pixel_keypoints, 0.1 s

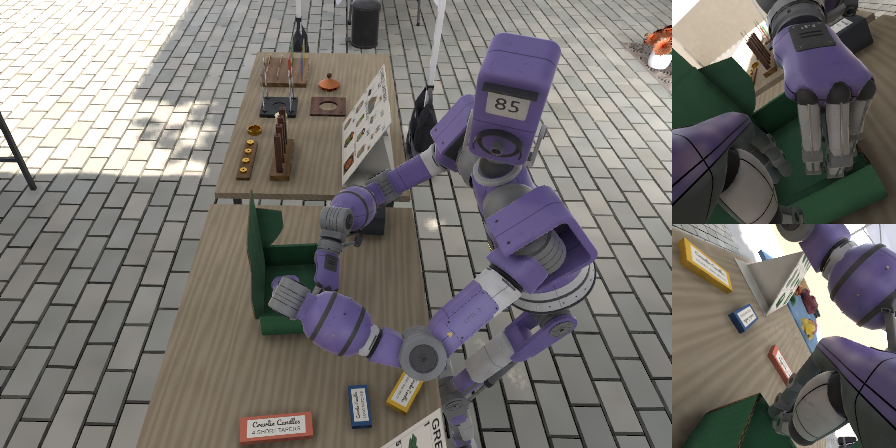R -50 205 1281, -43 82 37, 18 48 -86, 0, tips 13 41 123, 22 49 125, 4 52 125, -13 50 121. L -110 207 1259, -5 68 73, 19 73 -66, 34, tips 15 -23 124, 21 -71 125, 4 -72 125, -12 -73 122. Base. Camera 1108, 1 -74 -67

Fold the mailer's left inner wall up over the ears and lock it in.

R496562495475614496476622496t501503499i501502500r500500500 L455565462458628465450583476t500518500i500482500m500484500r500486500 B500500500
